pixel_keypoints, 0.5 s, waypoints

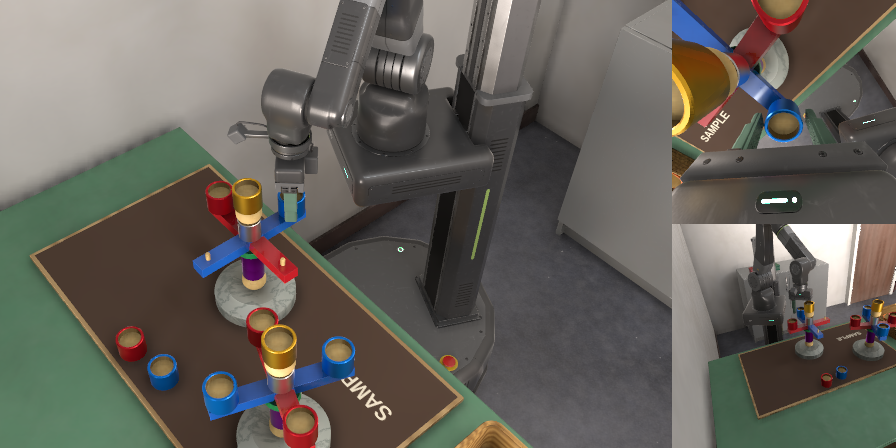R -77 -40 1339, -3 69 72, 0 -72 69, 60. Base. Camera 1147, 2 -69 -73

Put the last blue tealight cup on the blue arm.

R450314438 B500500500
